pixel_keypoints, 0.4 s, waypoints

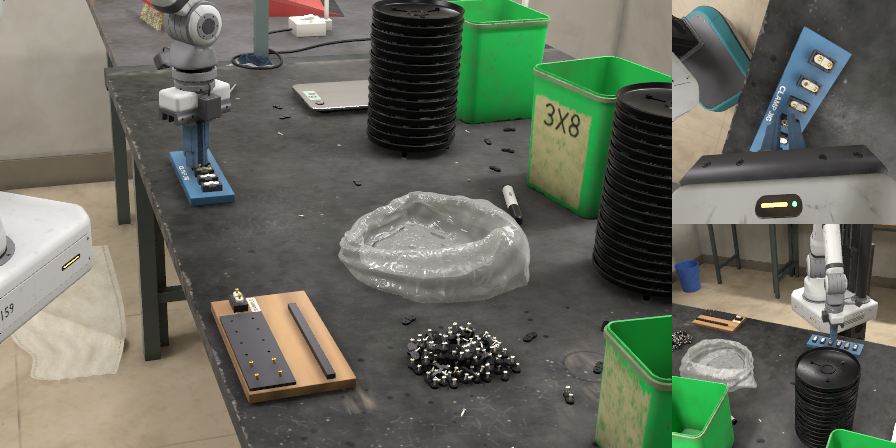R -226 -107 1612, -3 91 41, 67 -28 68, 9. Camera 1385, 3 -91 -42

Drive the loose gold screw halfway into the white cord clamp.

R357294498356407494362396501
